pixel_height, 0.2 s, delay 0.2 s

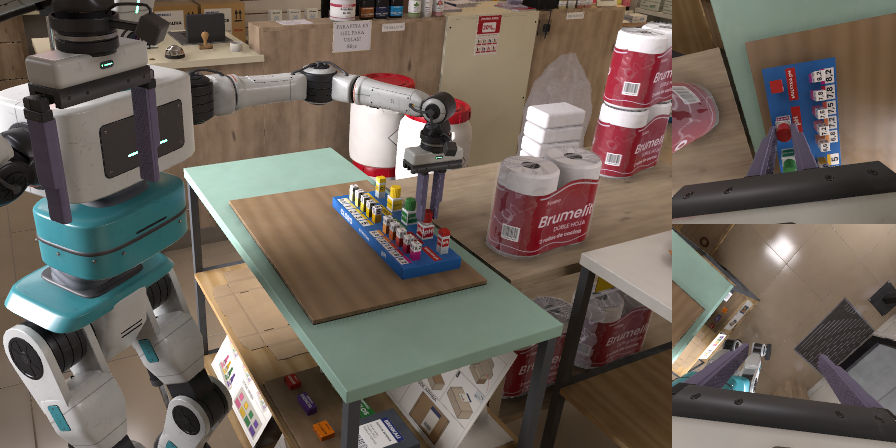R -259 330 720, 0 100 0, -49 0 -87, 128. L 238 688 1415, 0 100 0, -92 0 -38, 25. Base. Camera 788, 1 45 89, 100 -3 0

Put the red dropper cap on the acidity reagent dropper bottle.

R107188457 L426213098499608500493 B500500500
